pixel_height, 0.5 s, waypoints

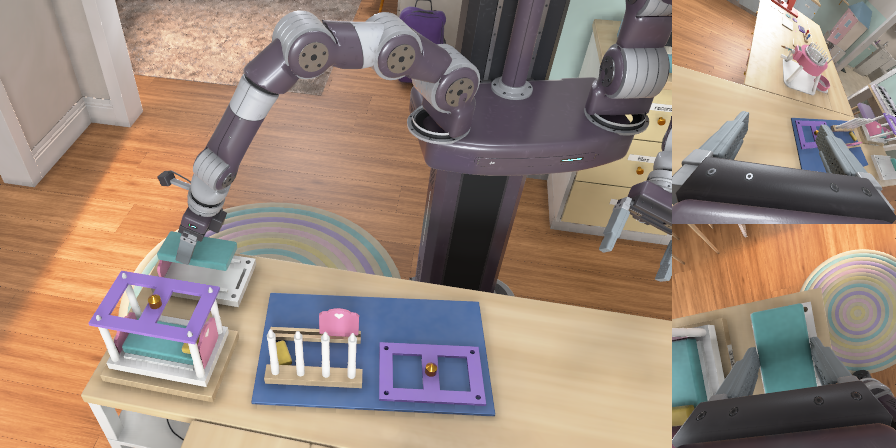R -298 898 887, -36 93 6, 21 2 98, 71. L 496 739 695, -46 53 -71, -88 -32 33, 94. Base. Camera 1007, 0 69 73, 100 0 0

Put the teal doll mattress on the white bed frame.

R195255077492500501494 L635258268 B500500500
